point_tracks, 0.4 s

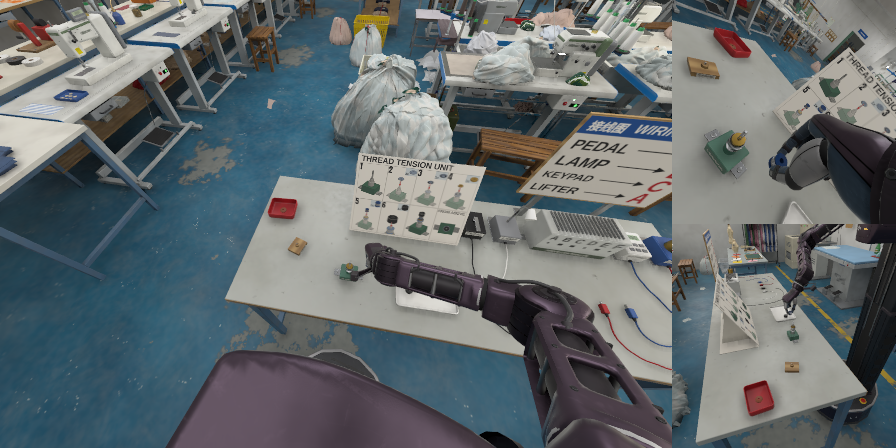R 103 121 714, 0 57 82, -7 -82 56, 5, tips 13 27 104, 14 51 105, 6 37 53, -8 34 48, -18 34 44. Base. Camera 780, 0 -57 -82
0: (373.4, 243.0, 0.615)
1: (368.7, 265.7, 0.707)
2: (367.5, 258.5, 0.720)
3: (0.013, 0.027, 0.104)
4: (0.014, 0.051, 0.105)
5: (0.006, 0.037, 0.053)
6: (-0.008, 0.034, 0.048)
7: (-0.018, 0.034, 0.044)
base: (0.000, 0.000, 0.000)

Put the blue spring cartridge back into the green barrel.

0: (352.6, 238.5, 0.626)
1: (351.2, 260.8, 0.719)
2: (349.4, 255.2, 0.730)
3: (0.015, 0.043, 0.098)
4: (0.016, 0.035, 0.099)
5: (0.006, 0.037, 0.052)
6: (-0.009, 0.035, 0.047)
7: (-0.018, 0.035, 0.043)
